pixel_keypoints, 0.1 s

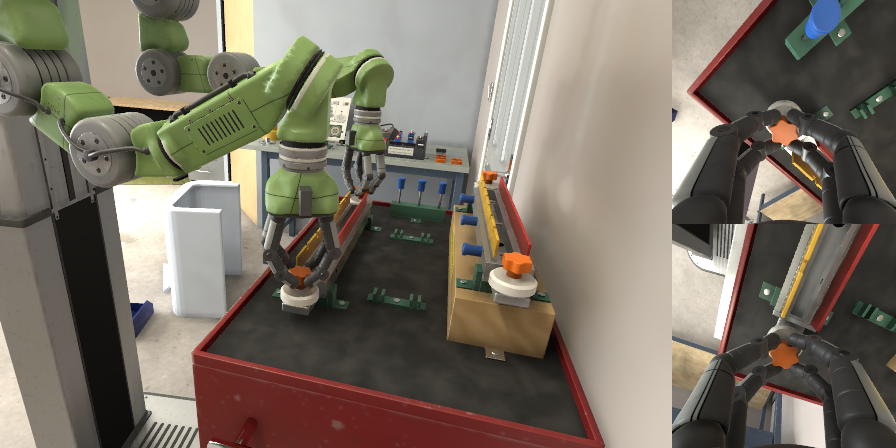R -50 67 581, -5 93 37, 99 -1 17, 8, tips 19 -11 146, 18 12 145, -18 11 145, -18 -10 145. L 59 -81 971, -6 93 37, 55 34 -77, 5, tips 19 10 145, 18 -11 145, -18 -10 145, -18 11 144. Base. Camera 1315, 5 -93 -37

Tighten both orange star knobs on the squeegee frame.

R465446501456568510469573491t499502499i500497499m500499500r500501499 L529366500525446501524443499t499494498i500510496m500510495r500490496 B500500500
